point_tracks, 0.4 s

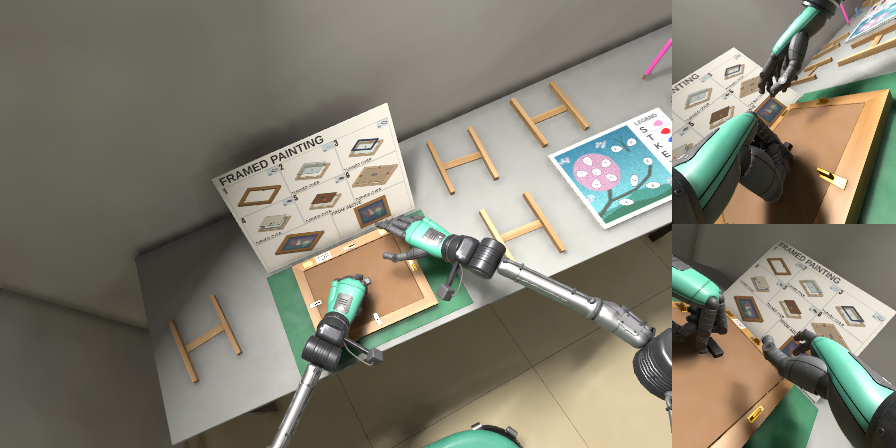R 162 57 982, -22 25 94, -75 -66 0, 34, tips 69 74 93, 20 131 107, 3 116 125, -17 90 122, -29 59 100. L 66 159 994, 30 1 95, -21 98 6, 0, tips 21 -44 80, 17 -47 124, 6 -44 74, -10 -40 67, -22 -38 60. Base. Camera 1009, -15 -39 -91
0: (424.8, 235.8, 0.869)
1: (412.1, 254.7, 0.982)
2: (394.9, 239.5, 0.982)
3: (0.069, 0.074, 0.093)
4: (0.020, 0.131, 0.107)
5: (0.003, 0.116, 0.125)
6: (-0.017, 0.090, 0.122)
7: (-0.029, 0.059, 0.100)
10: (349.2, 297.6, 0.880)
11: (361.7, 293.6, 0.995)
12: (363.5, 285.5, 0.993)
13: (0.021, -0.044, 0.080)
14: (0.017, -0.047, 0.124)
15: (0.006, -0.044, 0.074)
16: (-0.010, -0.040, 0.067)
17: (-0.022, -0.038, 0.060)
base: (0.000, 0.000, 0.000)

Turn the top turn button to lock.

0: (424.4, 235.0, 0.872)
1: (409.4, 252.0, 0.985)
2: (396.9, 241.0, 0.985)
3: (0.059, 0.092, 0.081)
4: (0.019, 0.113, 0.119)
5: (0.004, 0.124, 0.119)
6: (-0.017, 0.131, 0.107)
7: (-0.041, 0.113, 0.094)
10: (350.6, 298.7, 0.898)
11: (362.3, 296.1, 1.012)
12: (364.1, 288.2, 1.012)
14: (0.016, -0.050, 0.124)
15: (0.006, -0.043, 0.074)
16: (-0.010, -0.040, 0.066)
